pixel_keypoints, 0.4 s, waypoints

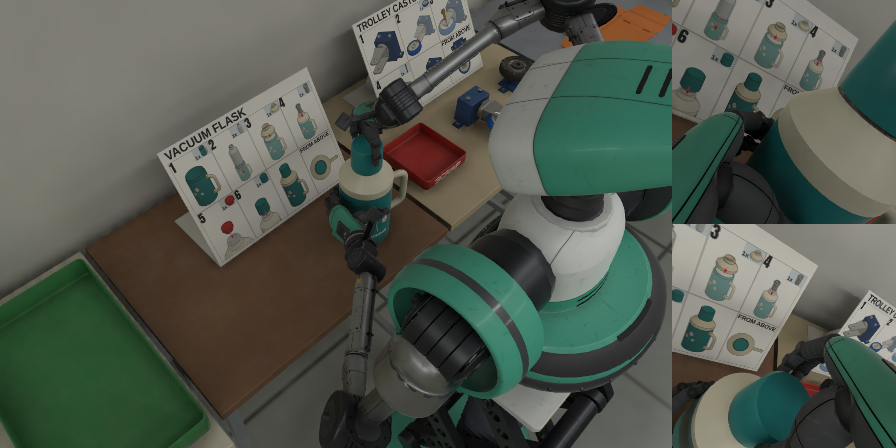R 63 -162 1226, 2 62 78, -38 -72 58, 66, tips 15 2 124, 24 83 125, 6 83 125, -10 40 66, -21 39 60. L 57 -50 1327, 44 -42 79, 88 37 -29, 96, tips 14 13 123, 21 -110 121, 4 -108 125, -12 -104 122, -28 -104 103. Base. Camera 1130, -2 -62 -78

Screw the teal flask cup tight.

R530316500536399504523369495t501534497i499485498m500485496r500500496l500500497 L501499500546478501503453500t500475504i500510503m501512501r500507502l500500500
